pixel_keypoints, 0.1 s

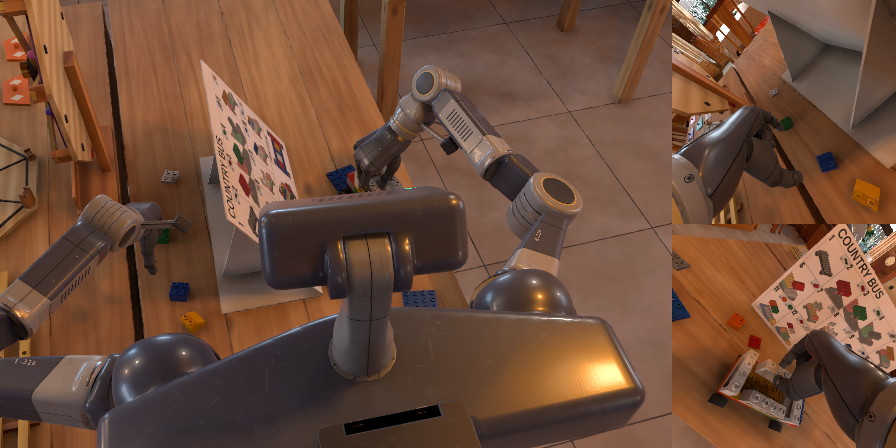R 76 -71 1390, -4 58 82, -89 36 -30, 3, tips 15 34 124, 16 59 125, 7 45 63, -10 42 56, -22 42 51. L -326 44 1289, 0 64 77, 3 77 -64, 48, tips 15 -3 124, 15 -90 125, 6 -43 74, -10 -40 66, -21 -39 59. Base. Camera 1129, 0 -64 -77

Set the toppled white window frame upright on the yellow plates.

R544384502541443501534448502t502518494i503481493m500500500r500500500l501500500 L306469500318559499322511501t500500500i500500500m500500499r500500500l501500499 B500500500
